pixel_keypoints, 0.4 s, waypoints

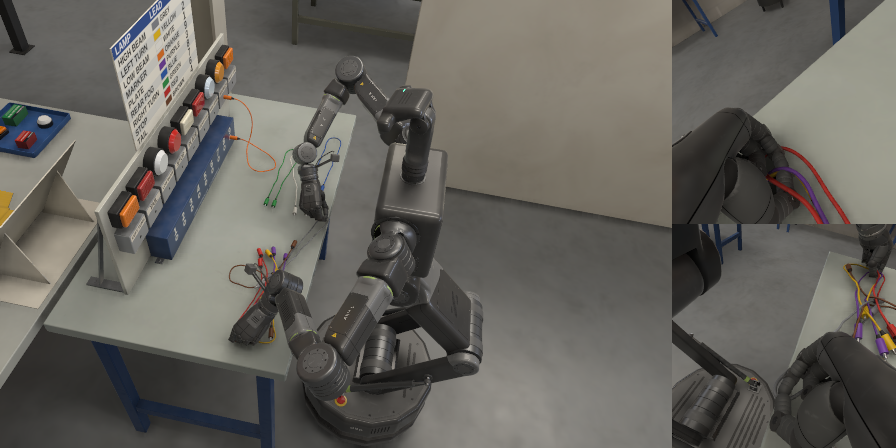R -33 -19 1742, 37 69 62, -18 71 -68, 0, tips 18 39 107, 19 51 109, 7 45 62, -10 43 56, -22 43 51. L -267 307 1472, -33 50 80, 57 -57 59, 0, tips 19 -38 104, 20 -50 105, 6 -45 62, -10 -43 56, -22 -42 51. Base. Camera 1299, 8 -68 -73

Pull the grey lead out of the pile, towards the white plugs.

R479429528494463530493472527t502515490i504485489m500500500r500500500l501499500 L412641501406660501401668501t502478487i505519485m500500500r500500500l500500500 B500500500
